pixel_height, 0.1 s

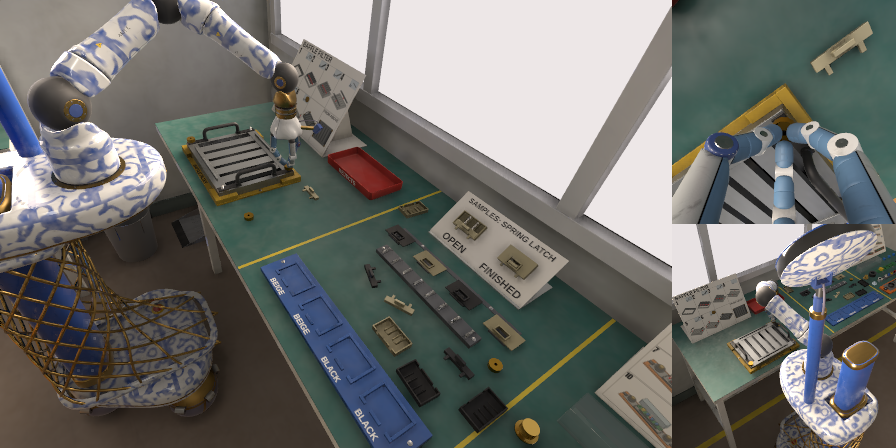R -110 612 987, 1 100 0, -55 1 -83, 7, tips 0 -11 146, 11 6 147, -10 6 147. Base. Camera 677, 4 66 75, 100 -6 0

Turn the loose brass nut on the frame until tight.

R287160066500496500507t500499501i503505503m496501503 B500500500
